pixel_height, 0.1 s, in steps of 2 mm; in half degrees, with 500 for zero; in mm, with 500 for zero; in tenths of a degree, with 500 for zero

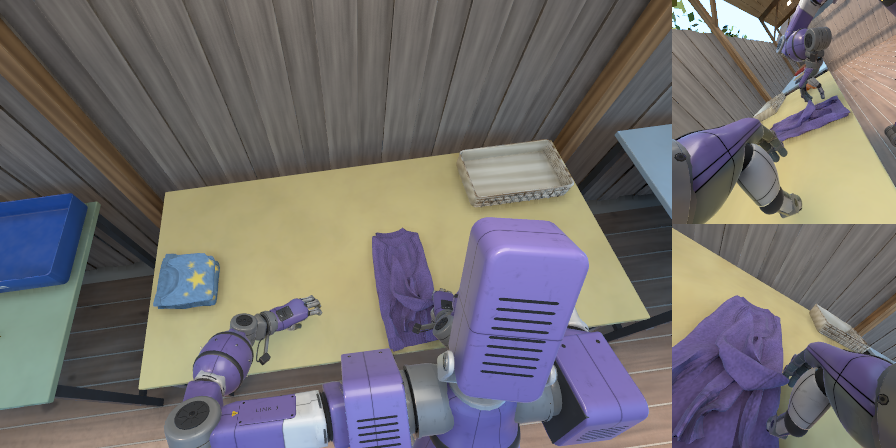R 243 1115 309, 0 100 4, 23 -4 97, 52, tips 15 14 124, 21 80 125, 4 81 125, -13 80 121. L -145 1060 275, 27 95 15, -81 31 -50, 57, tips 15 -11 124, 21 -83 125, 4 -83 125, -12 -83 121. Base. Camera 1943, -5 87 49, 100 6 0

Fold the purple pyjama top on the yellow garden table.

R438305417500494500499t500500500i500500500m500500500r500500500 L307318442500500500499t500500500i500500500m500500500r500500500 B500500500
